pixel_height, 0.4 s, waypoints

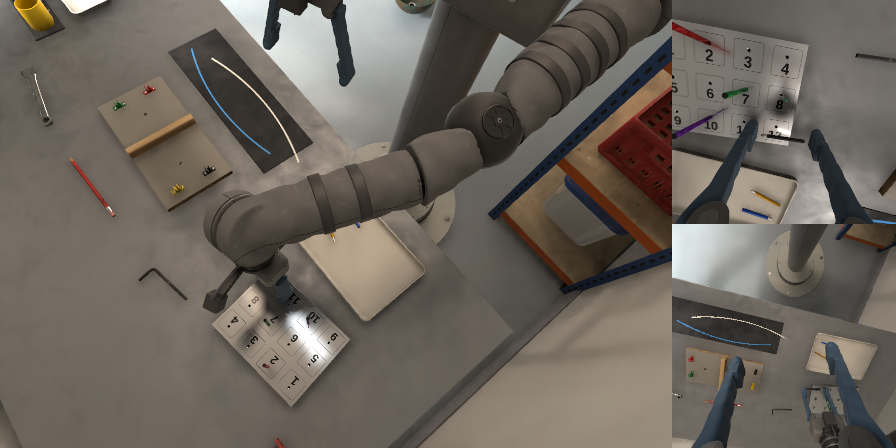R -19 500 477, 0 100 0, 87 0 -49, 124. L -92 728 179, 0 100 0, -74 0 68, 80. Camera 760, 5 93 36, 100 -5 0

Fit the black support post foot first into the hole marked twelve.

R306061256499505497460 L265274036500500500502
